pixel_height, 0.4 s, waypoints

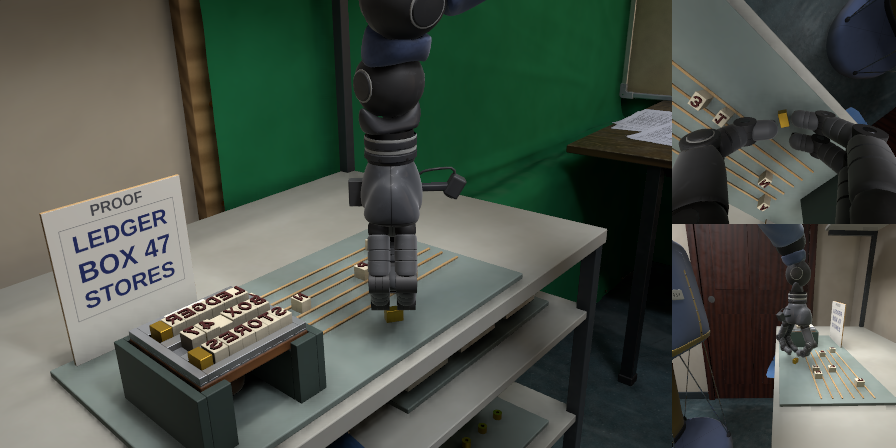R 53 378 708, 0 100 0, -8 0 -100, 14, tips 0 -19 158, 15 17 160, -15 17 160. Base. Camera 421, -2 37 93, 100 5 0

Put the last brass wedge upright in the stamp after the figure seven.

R392301035500470500501t500500501i500500500m500500500 B500500500
